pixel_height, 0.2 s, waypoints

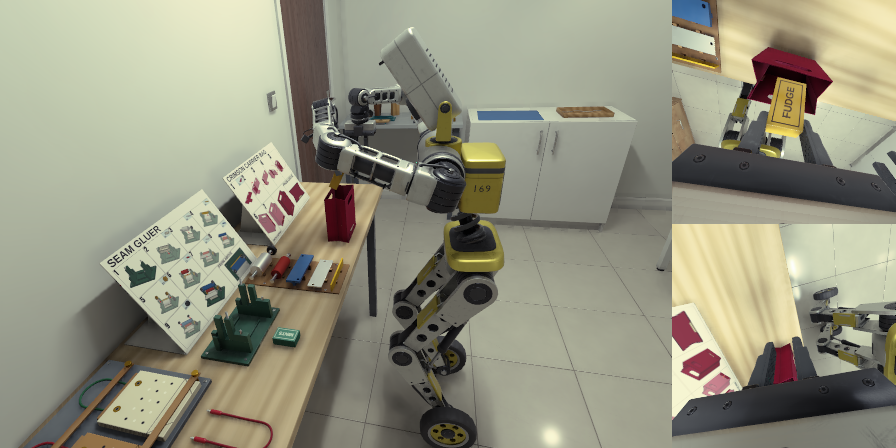R 67 455 1403, 0 100 0, 96 -1 -27, 24. L -19 450 1223, 20 98 -4, 22 0 98, 44. Base. Camera 707, -3 48 88, 100 7 0

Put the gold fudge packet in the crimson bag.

R360152252500500500500 L341189178500500500498 B500500500
